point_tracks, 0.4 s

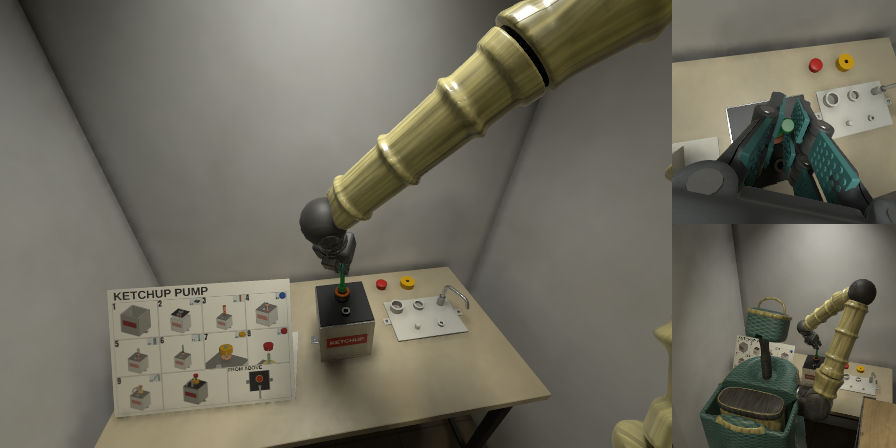R 18 101 642, 17 45 88, 95 17 -27, 10. Camera 695, 0 -86 -51
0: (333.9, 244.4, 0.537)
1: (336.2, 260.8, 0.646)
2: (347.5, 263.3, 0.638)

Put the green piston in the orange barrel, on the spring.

0: (334.2, 246.5, 0.539)
1: (338.2, 262.9, 0.646)
2: (345.6, 264.5, 0.641)
